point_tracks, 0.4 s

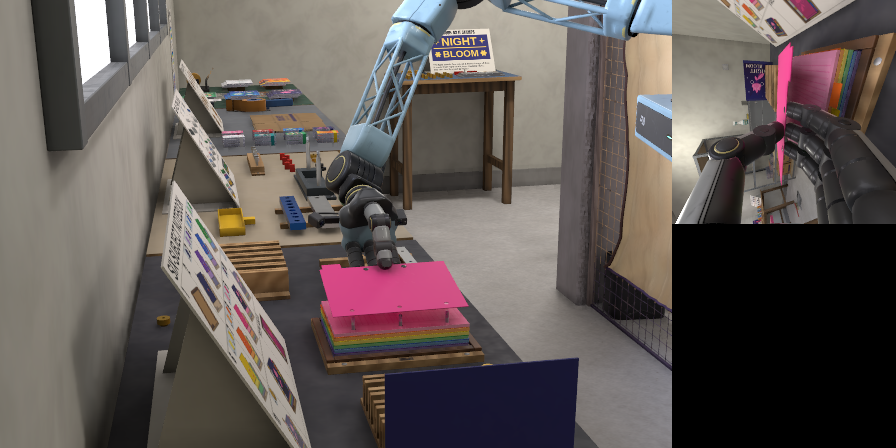R 76 65 1394, 15 53 -83, -2 84 54, 0, tips 0 -10 174, 30 8 178, 0 8 177, -30 8 177. Camera 526, -2 -97 -26
0: (368.8, 223.3, 1.494)
1: (383.1, 258.6, 1.389)
2: (382.5, 268.9, 1.400)
3: (0.000, -0.010, 0.174)
4: (0.030, 0.008, 0.178)
5: (0.000, 0.008, 0.177)
6: (-0.030, 0.008, 0.177)

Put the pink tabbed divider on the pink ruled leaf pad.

0: (369.2, 227.7, 1.496)
1: (383.3, 265.4, 1.392)
2: (382.6, 275.4, 1.404)
3: (0.000, 0.008, 0.165)
4: (0.030, -0.002, 0.173)
5: (0.000, -0.002, 0.173)
6: (-0.030, -0.001, 0.173)
